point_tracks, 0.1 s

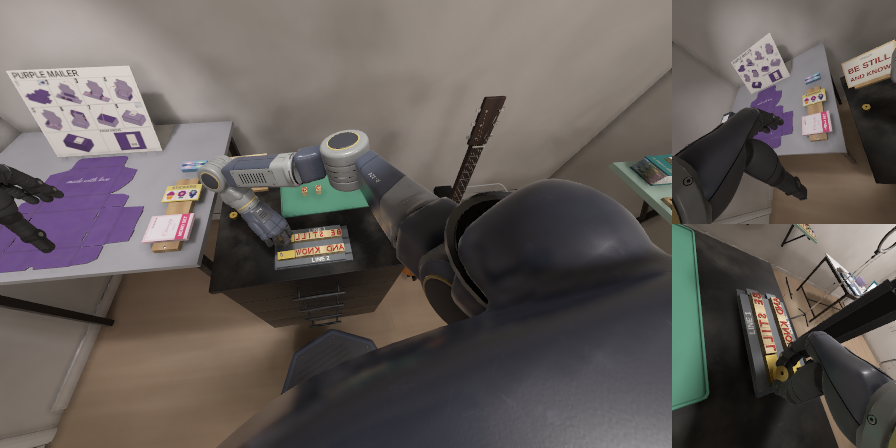R -165 38 662, 0 54 84, 84 46 -30, 18, tips 15 30 124, 23 63 125, 6 62 125, -10 40 65, -21 39 58. L -470 -10 365, 0 54 84, 51 72 -47, 96, tips 15 12 123, 21 -106 124, 4 -106 125, -13 -107 122, -28 -104 102. Base. Head -31 57. Camera 1444, 0 -54 -84
0: (269.1, 212.1, 0.561)
1: (274.3, 232.8, 0.668)
2: (284.0, 238.9, 0.656)
3: (0.015, 0.030, 0.124)
4: (0.023, 0.063, 0.125)
5: (0.006, 0.062, 0.125)
6: (-0.010, 0.040, 0.065)
7: (-0.021, 0.039, 0.058)
10: (-63.0, 159.0, 0.265)
11: (43.2, 243.9, 0.338)
12: (49.9, 193.1, 0.392)
13: (0.015, 0.012, 0.123)
14: (0.021, -0.106, 0.124)
15: (0.004, -0.106, 0.125)
16: (-0.013, -0.107, 0.122)
17: (-0.028, -0.104, 0.102)
base: (0.000, 0.000, 0.000)
head: (-0.534, 0.996)

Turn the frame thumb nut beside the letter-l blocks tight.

0: (269.2, 212.2, 0.561)
1: (276.7, 233.7, 0.665)
2: (281.8, 238.1, 0.657)
3: (0.016, 0.046, 0.119)
4: (0.023, 0.057, 0.123)
5: (0.006, 0.055, 0.122)
6: (-0.010, 0.040, 0.062)
7: (-0.021, 0.039, 0.056)
10: (-63.4, 159.1, 0.264)
11: (43.0, 244.0, 0.338)
12: (49.7, 193.2, 0.392)
